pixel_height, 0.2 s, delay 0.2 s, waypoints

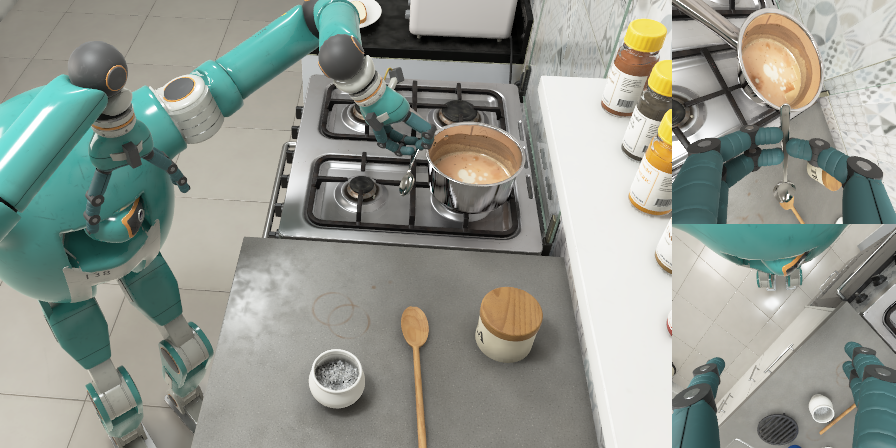R -304 729 746, 0 100 0, 77 0 64, 126, tips 0 -75 146, 12 74 147, -12 74 147. L 145 794 947, 59 81 0, 69 -51 -51, 2, tips 0 11 129, 12 -9 130, -12 -7 130. Camera 994, 0 72 69, 100 0 0

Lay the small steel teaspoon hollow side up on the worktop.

R136201265 L405171176495508518499t500499499i500500500m500502499
